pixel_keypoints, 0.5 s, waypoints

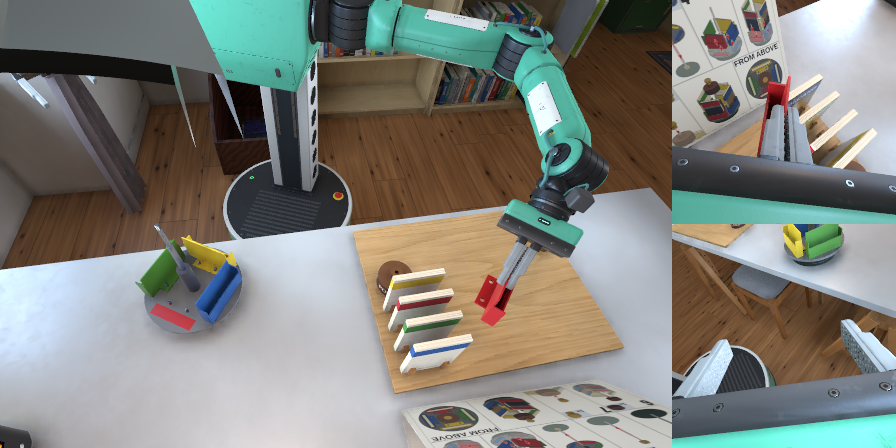R -638 -320 872, 67 73 12, -62 64 -45, 110. L 280 92 599, -47 88 8, -82 -47 32, 2. Base. Camera 790, 3 -59 -80

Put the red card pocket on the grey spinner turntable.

R195239500259280500207319500 L638522439577596463585609461 B500500500
